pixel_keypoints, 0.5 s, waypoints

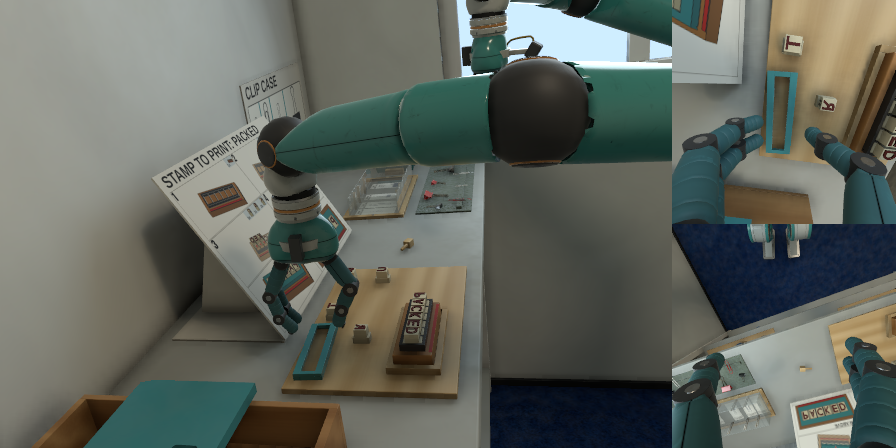R 271 -172 991, 15 93 35, -50 37 -78, 126, tips 0 -75 146, 12 74 147, -12 74 147. L -28 125 774, 13 93 35, 98 -7 -19, 45, tips 0 31 146, 12 -30 147, -12 -30 147. Camera 446, -15 -93 -35

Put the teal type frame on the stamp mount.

R652242500 L462530511500650509451651511t500500500i500500500m500499500
